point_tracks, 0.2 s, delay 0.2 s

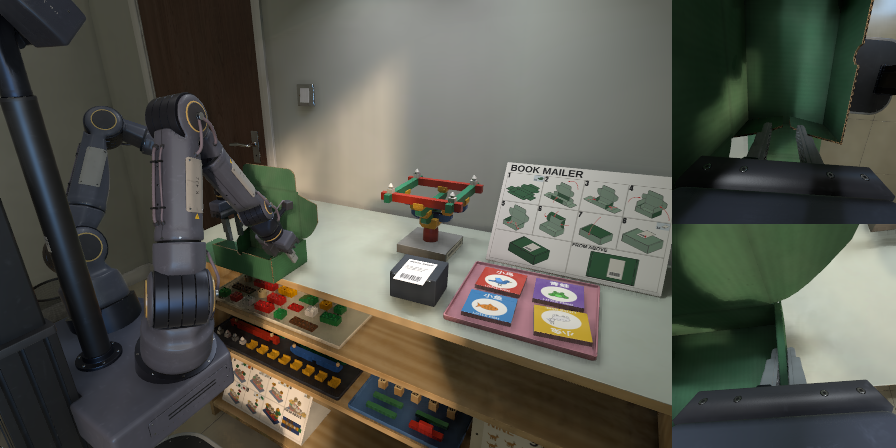R -130 98 1210, 33 59 74, 83 19 -53, 9. L -318 31 1303, 10 93 36, -57 35 -74, 35. Base. Camera 579, -4 -93 -37
0: (272.0, 233.1, 1.121)
1: (286.5, 255.2, 1.217)
2: (294.3, 257.6, 1.202)
10: (226.5, 196.7, 1.260)
11: (227.4, 236.2, 1.283)
12: (240.4, 229.8, 1.323)
base: (0.000, 0.000, 0.000)

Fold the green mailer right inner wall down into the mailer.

0: (272.0, 233.9, 1.124)
1: (288.2, 256.9, 1.216)
2: (293.4, 258.5, 1.206)
10: (226.9, 198.1, 1.263)
11: (226.9, 237.6, 1.284)
12: (240.3, 231.3, 1.326)
